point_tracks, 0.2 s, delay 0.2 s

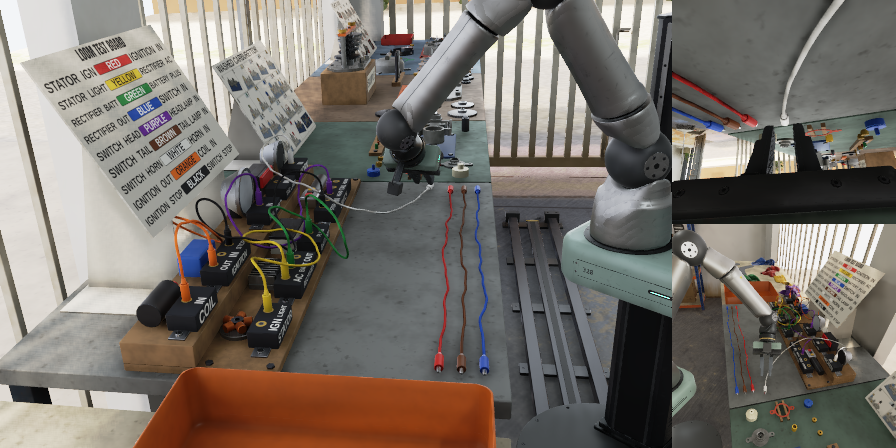R 189 -99 1467, 34 34 88, -91 -10 39, 19. Base. Camera 527, -5 -92 -39
0: (409.2, 152.9, 1.362)
1: (431.5, 177.8, 1.460)
2: (413.8, 176.4, 1.475)
base: (0.000, 0.000, 0.000)

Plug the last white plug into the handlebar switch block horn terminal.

0: (414.5, 157.7, 1.397)
1: (435.8, 181.3, 1.495)
2: (418.5, 179.8, 1.510)
